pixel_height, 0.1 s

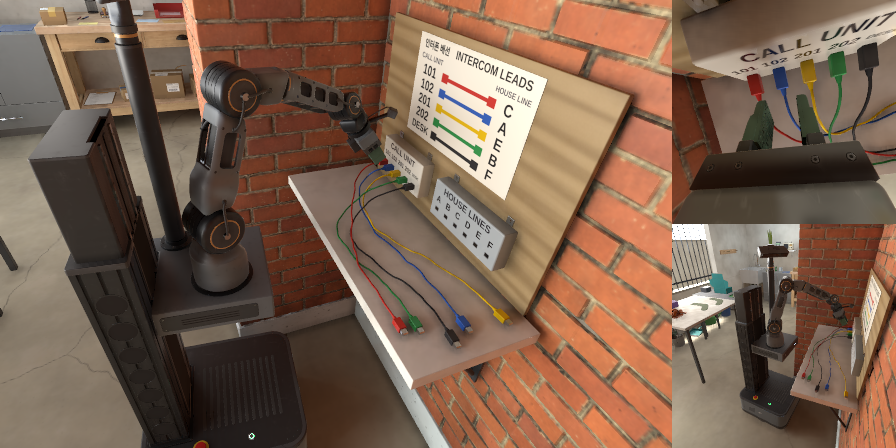R 142 529 1069, 55 82 19, 32 1 -95, 32. Base. Camera 679, 3 59 80, 100 -5 0

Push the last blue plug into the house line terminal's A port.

R383163150499522499500 B500500500
